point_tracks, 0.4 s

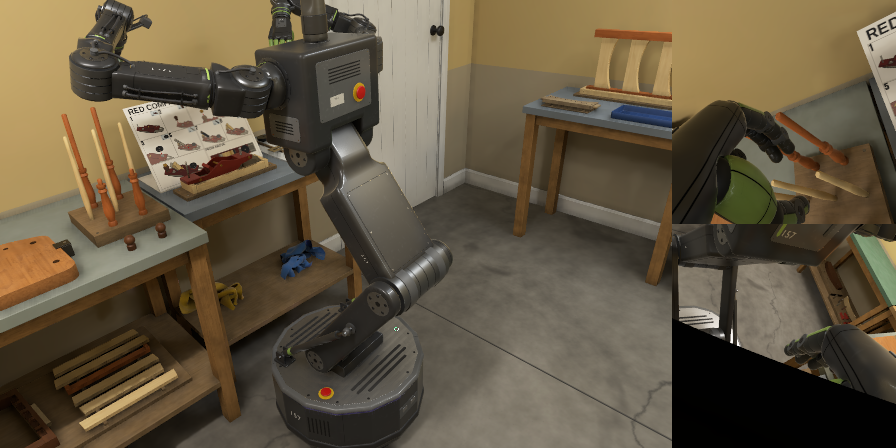R -157 -541 1690, 7 88 48, 0 48 -88, 96, tips 15 -12 123, 21 106 124, 4 106 125, -13 107 122, -28 104 102. L -609 -365 1402, 8 88 46, 87 17 -46, 40, tips 15 -19 124, 23 -75 125, 7 -74 125, -10 -40 66, -21 -39 60. Base. Camera 1443, -7 -88 -48
0: (283.8, 22.3, 1.633)
1: (289.3, 57.4, 1.741)
2: (286.5, 64.2, 1.639)
3: (0.015, -0.012, 0.123)
4: (0.021, 0.106, 0.124)
5: (0.004, 0.106, 0.125)
6: (-0.013, 0.107, 0.122)
7: (-0.028, 0.104, 0.102)
10: (102.1, 45.5, 1.346)
11: (122.1, 91.3, 1.388)
12: (107.4, 90.3, 1.415)
13: (0.015, -0.019, 0.124)
14: (0.023, -0.075, 0.125)
15: (0.007, -0.074, 0.125)
16: (-0.010, -0.040, 0.066)
17: (-0.021, -0.039, 0.060)
base: (0.000, 0.000, 0.000)

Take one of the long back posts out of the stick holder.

0: (283.8, 22.3, 1.633)
1: (289.3, 57.4, 1.741)
2: (286.5, 64.1, 1.639)
10: (83.5, 53.6, 1.383)
11: (103.4, 98.0, 1.426)
12: (89.6, 96.8, 1.453)
